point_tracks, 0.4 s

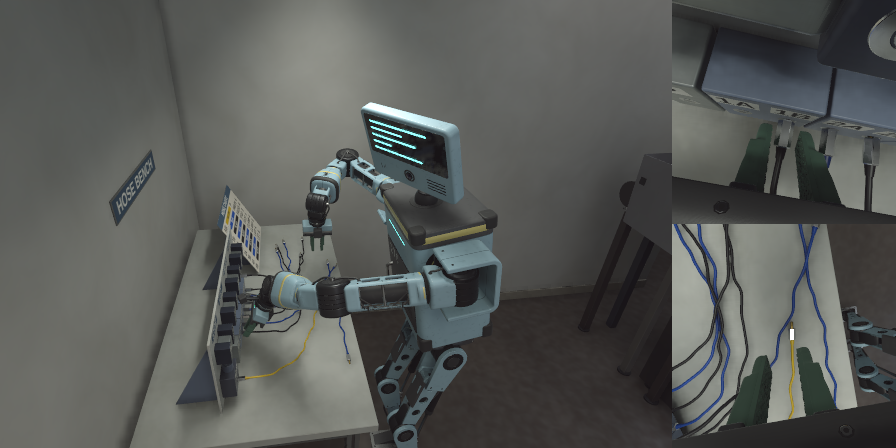R -75 93 1610, -2 82 57, 99 -5 11, 24. L -311 372 1415, -52 78 34, -13 -47 87, 23. Base. Camera 1085, 1 -87 -49
0: (316.1, 221.5, 1.541)
1: (310.7, 246.5, 1.607)
2: (321.8, 245.9, 1.612)
10: (262.1, 304.8, 1.374)
11: (246.7, 324.9, 1.434)
12: (246.0, 333.5, 1.396)
base: (0.000, 0.000, 0.000)

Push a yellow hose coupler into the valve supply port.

0: (315.3, 238.7, 1.534)
1: (310.2, 259.7, 1.616)
2: (321.3, 259.5, 1.617)
10: (268.1, 297.4, 1.357)
11: (252.5, 318.9, 1.414)
12: (252.8, 327.7, 1.376)
